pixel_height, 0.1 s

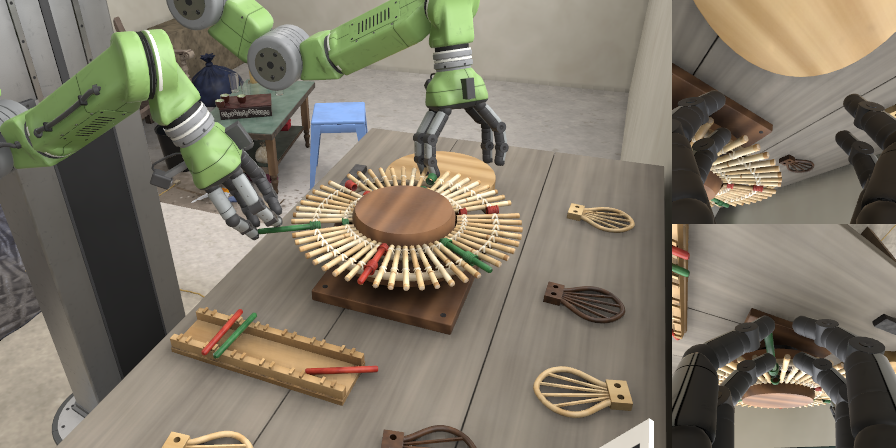R -120 428 719, 46 88 4, -10 1 100, 14, tips 19 -15 146, 18 15 146, -18 16 147, -18 -16 146. L 185 439 890, 10 95 -29, 95 0 33, 99, tips 18 58 147, 18 -57 147, -18 -58 147, -18 57 146. Base. Camera 537, -2 52 85, 100 4 0

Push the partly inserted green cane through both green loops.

R271216112500500499501t499499500i500500500m500499500r500500500 L460161099500500500501t500500500i500500500m500500500r500500500 B500500500
